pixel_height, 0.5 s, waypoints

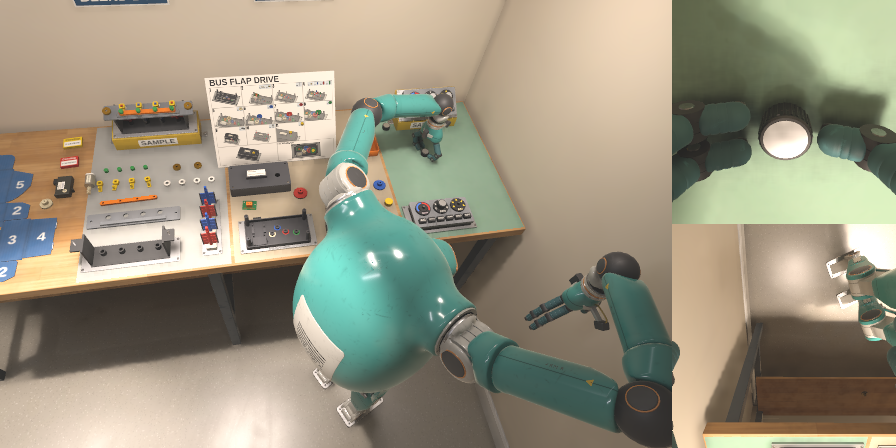R 619 972 408, 0 100 0, -97 0 -24, 126, tips 0 -75 146, 12 74 147, -12 74 147. L 429 1211 1136, -1 100 -1, 55 0 -84, 36, tips 0 27 130, 12 -26 131, -12 -26 130. Base. Camera 1217, 7 83 55, 100 -8 0

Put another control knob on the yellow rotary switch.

R558314245i500500500m500500500 L424152006500500500486t500494500i500509500m500509500 B500500500
